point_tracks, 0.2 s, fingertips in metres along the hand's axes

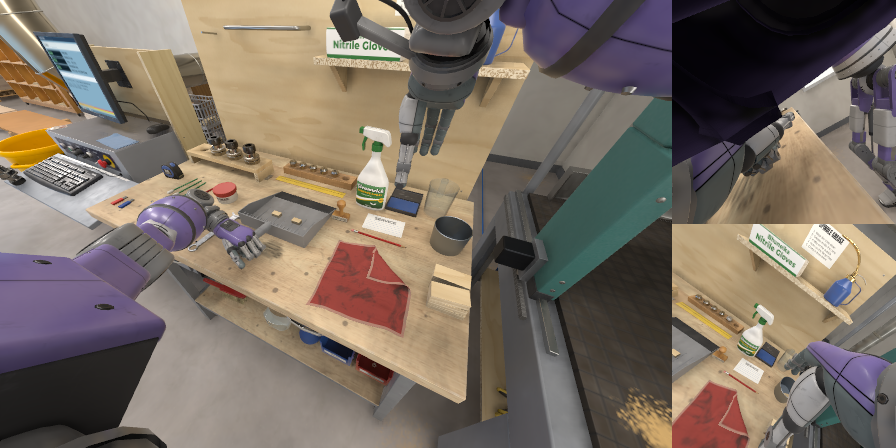R 112 -94 337, 0 74 67, 43 -61 67, 96, tips 15 -12 123, 21 106 124, 4 106 125, -13 107 122. L -231 112 621, 36 85 39, -83 9 55, 0, tips 65 -96 79, 23 -49 63, 5 -46 69, -12 -49 72. Camera 1396, 0 -74 -67
0: (433.0, 63.4, 0.257)
1: (400.3, 178.8, 0.299)
2: (416.9, 146.0, 0.376)
3 thumb: (0.015, -0.012, 0.123)
4 index: (0.021, 0.106, 0.124)
5 middle: (0.004, 0.106, 0.125)
6 ring: (-0.013, 0.107, 0.122)
10: (228.0, 226.9, 0.574)
11: (249.3, 263.4, 0.626)
12: (253.8, 263.4, 0.615)
13 thumb: (0.065, -0.096, 0.079)
14 index: (0.023, -0.049, 0.063)
15 middle: (0.005, -0.046, 0.069)
16 ring: (-0.012, -0.049, 0.072)

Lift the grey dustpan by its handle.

0: (433.2, 63.6, 0.257)
1: (400.5, 178.9, 0.299)
2: (417.0, 146.1, 0.376)
10: (228.1, 226.7, 0.574)
11: (249.1, 263.3, 0.626)
12: (253.7, 263.3, 0.615)
14 index: (0.023, -0.050, 0.060)
15 middle: (0.005, -0.046, 0.065)
16 ring: (-0.012, -0.048, 0.068)
